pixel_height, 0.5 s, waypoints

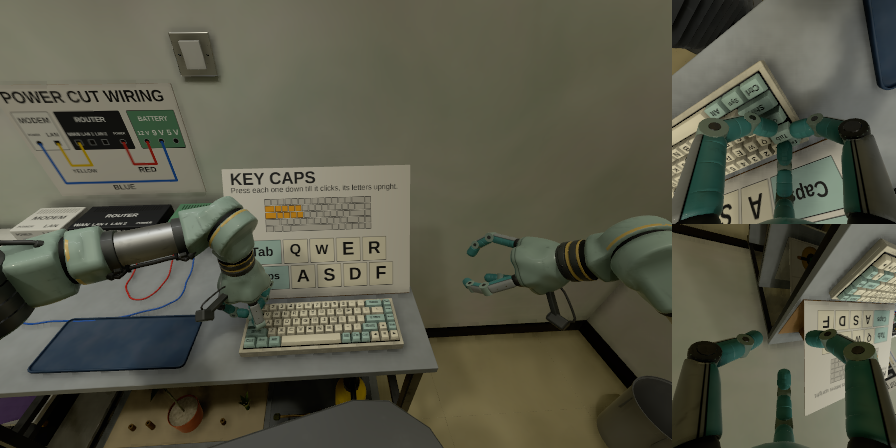R 284 404 381, -44 71 55, -84 -54 2, 56, tips 0 -36 147, 31 18 147, -31 18 146. L -173 502 347, 0 100 0, -100 0 -5, 17, tips 0 16 132, 15 -8 133, -15 -8 133. Base. Camera 534, 0 60 80, 100 0 0

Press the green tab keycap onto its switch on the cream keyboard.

R478270130500500500499t500500500i500500500m500500500 L253314035500500500505t500503501i502498500m499499500 B500500500
